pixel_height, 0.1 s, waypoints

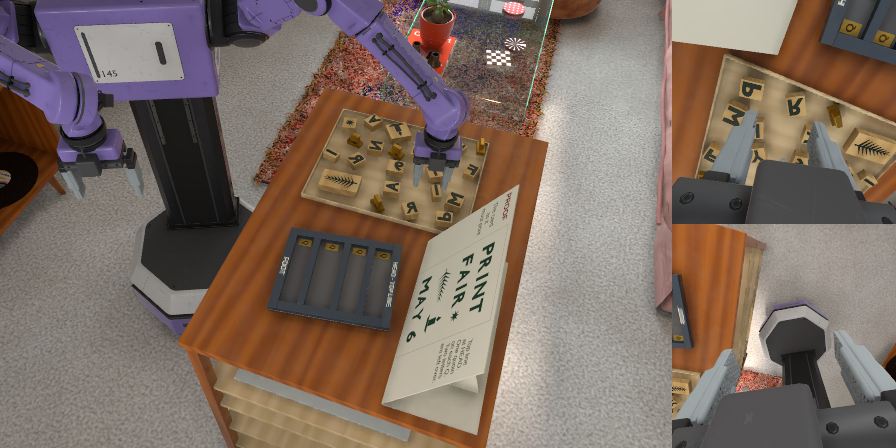R -400 816 707, 0 100 0, -100 0 -8, 94. L 220 984 880, -1 100 0, -99 -1 12, 52. Base. Camera 1156, 1 79 61, 100 -1 0

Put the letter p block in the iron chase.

R108187340500500500500 L438188131499500499500 B500500500
